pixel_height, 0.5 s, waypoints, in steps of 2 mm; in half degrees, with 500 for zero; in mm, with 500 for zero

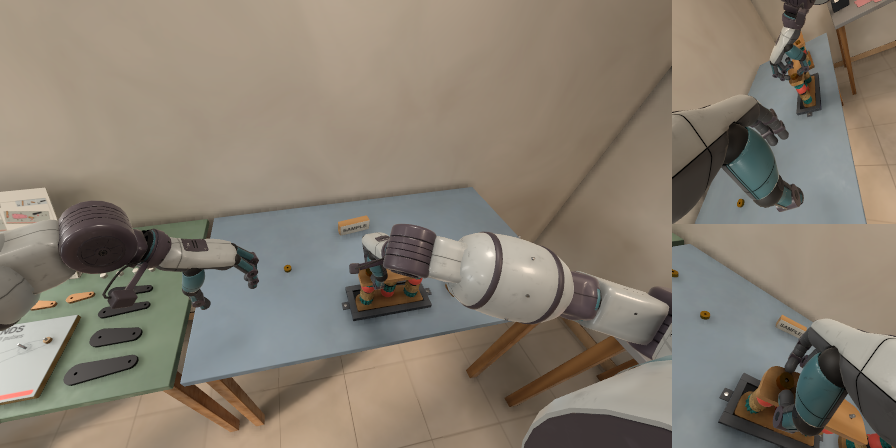R 95 588 419, -1 100 0, -12 0 99, 17, tips 20 32 132, 26 83 135, 9 56 79. L -233 499 310, 0 100 0, -81 0 -59, 79, tips 22 -8 153, 34 -107 155, 9 -108 155. Camera 1528, 0 70 72, 100 0 0

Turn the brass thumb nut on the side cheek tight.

R370270472500448500498t503501500i500500500m500499513 L227289514t500500500i500500500m500500500
